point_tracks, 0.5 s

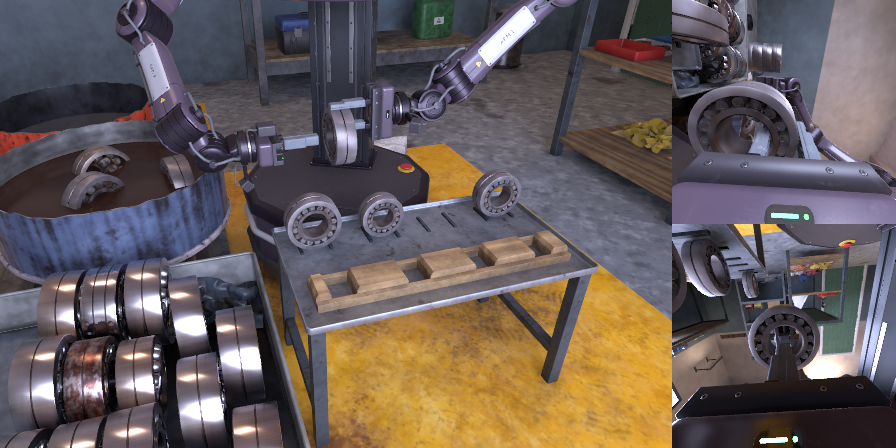R -49 -176 1033, 96 -16 24, -29 -50 82, 0. L -2 -222 1022, -96 16 -23, -2 -85 -53, 32. Base. Camera 872, -1 -85 -52
0: (253.9, 145.5, 1.004)
1: (312.5, 140.4, 1.025)
2: (310.1, 136.9, 1.041)
10: (388.5, 108.7, 1.050)
11: (333.8, 102.9, 1.009)
12: (334.4, 127.1, 1.036)
base: (0.000, 0.000, 0.000)

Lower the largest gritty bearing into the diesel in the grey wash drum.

0: (276.5, 142.7, 1.016)
1: (336.8, 140.7, 1.020)
2: (328.6, 130.8, 1.069)
10: (388.2, 106.9, 1.048)
11: (333.6, 107.8, 1.015)
12: (333.7, 117.3, 1.025)
